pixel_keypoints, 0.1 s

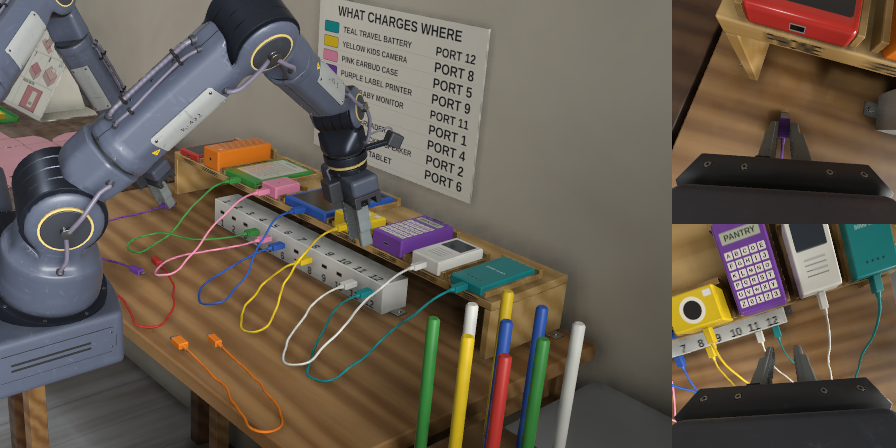R 39 17 1495, 17 87 45, 47 33 -82, 26. L -376 -52 1996, 27 69 67, 77 26 -58, 16. Base. Camera 696, 5 -93 -35

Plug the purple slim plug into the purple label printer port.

R472407516482498514491512513 L307404500333465502327462498 B500500500
